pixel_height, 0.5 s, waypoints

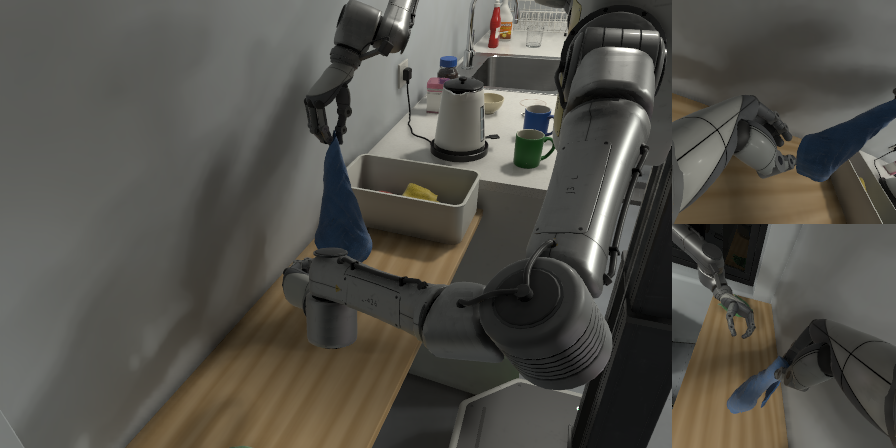R -25 431 998, 11 99 -8, -82 5 -58, 0, tips 18 48 133, 18 63 136, 6 57 134, -11 55 131. L -62 607 797, 38 34 86, 92 -15 -35, 22, tips 15 -31 134, 25 -70 135, 7 -70 135, -11 -70 131. Camera 818, -3 54 84, 100 6 0

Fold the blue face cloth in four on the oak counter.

R340137389500467501500t503529485i503477491m500493497r500500500 L317266212500513500499t500501500i500500500m501500500
